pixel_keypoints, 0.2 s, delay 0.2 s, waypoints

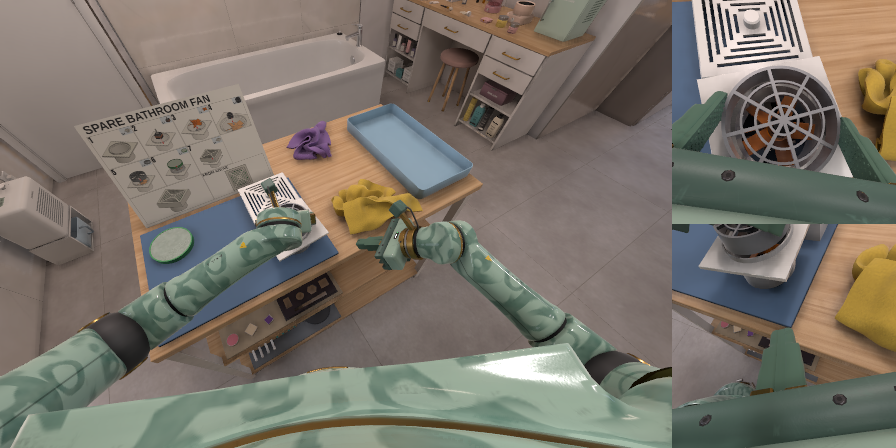R 65 49 613, -70 7 71, 46 -72 53, 0. L -123 -14 651, -11 -12 99, 99 -11 9, 104. Base. Camera 635, 0 -57 -82

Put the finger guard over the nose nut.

R569527500 L449503516475491512431498514 B500500500
